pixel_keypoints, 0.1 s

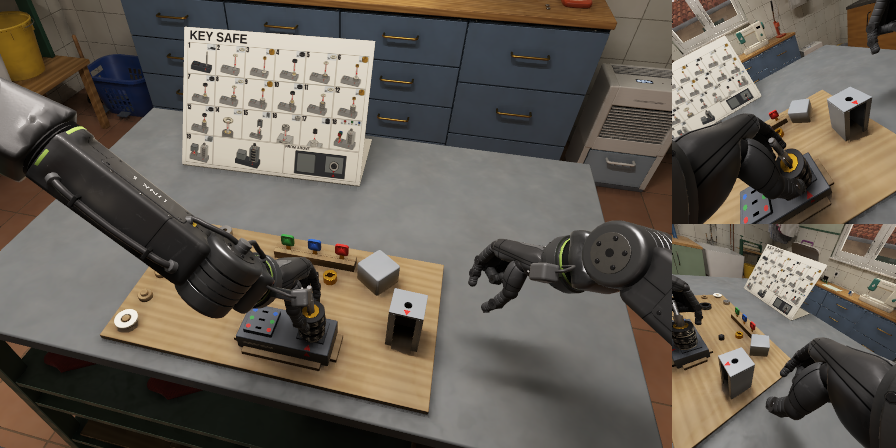R 198 92 624, -40 72 57, -19 -68 71, 19, tips 12 17 105, 13 61 105, 5 36 62, -8 34 55, -17 32 50. L -36 119 649, 29 75 60, -25 66 -71, 30, tips 12 -10 105, 12 -69 106, 5 -36 62, -8 -34 55, -18 -33 50. Base. Camera 638, -1 -73 -69

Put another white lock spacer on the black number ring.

Rt500500500i500499500m500500500r500500500l500500500 L436505472462624472473578478t500500500i500500500m500500500r500500500l500500500 B500500500
